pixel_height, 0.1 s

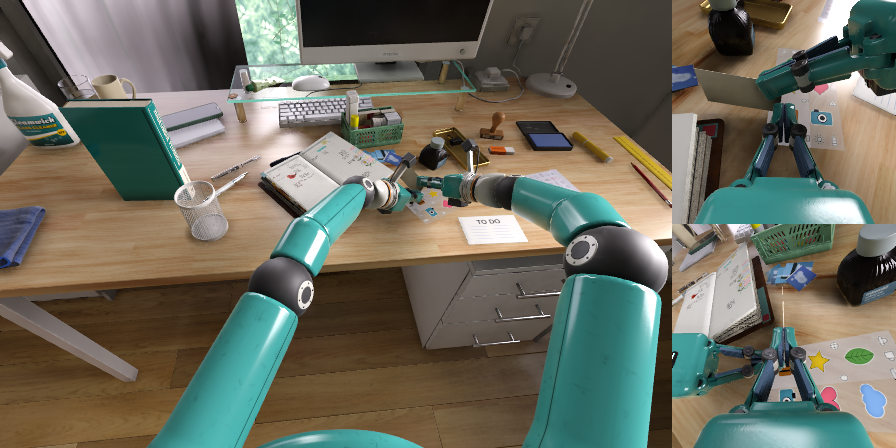R 226 557 621, -57 47 67, 82 34 46, 0. L 209 585 594, 71 52 48, 56 0 -83, 0. Camera 603, 0 76 65, 100 0 0

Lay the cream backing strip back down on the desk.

R421180045500500500500 L415195019500500500501
